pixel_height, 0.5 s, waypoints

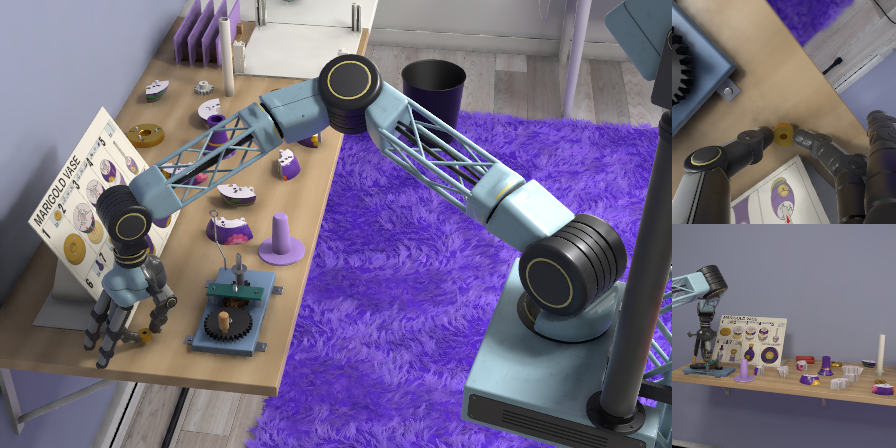R -373 1354 1455, 1 100 0, -80 1 -60, 21, tips 0 -24 175, 30 104 173, 0 21 177, -30 100 175. Base. Camera 1388, 0 60 80, 100 0 0

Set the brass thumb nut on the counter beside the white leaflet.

R143332024500500501505t500497500i500500500m500503500r500500500 B500500500
